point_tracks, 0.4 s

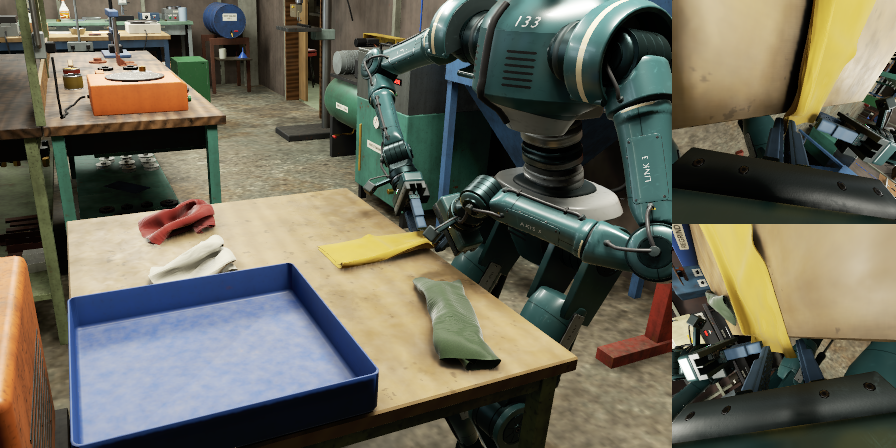R 183 12 1349, 17 84 -51, -13 53 84, 34. L 216 42 1270, -21 44 87, -34 -87 35, 4. Base. Camera 518, 2 -93 -37
0: (405.1, 184.7, 1.410)
1: (420.5, 222.2, 1.327)
2: (414.5, 234.9, 1.372)
10: (461.3, 217.5, 1.166)
11: (436.3, 238.0, 1.275)
12: (440.9, 248.3, 1.266)
base: (0.000, 0.000, 0.000)

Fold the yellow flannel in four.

0: (403.9, 192.1, 1.427)
1: (419.3, 222.0, 1.328)
2: (414.7, 238.2, 1.368)
10: (460.8, 218.2, 1.166)
11: (435.8, 238.6, 1.275)
12: (440.8, 249.5, 1.266)
